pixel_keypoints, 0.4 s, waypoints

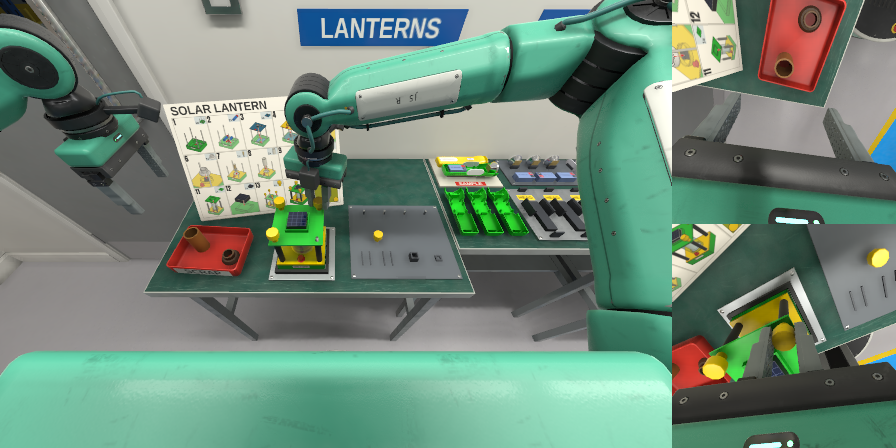R -39 -50 503, -1 62 79, 96 24 -18, 23. L -360 -68 429, 0 61 79, 1 79 -61, 90. Base. Head 0 52. Camera 513, 0 -61 -79

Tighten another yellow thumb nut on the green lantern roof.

R478397503481462506483471497 L259358500 B500500500
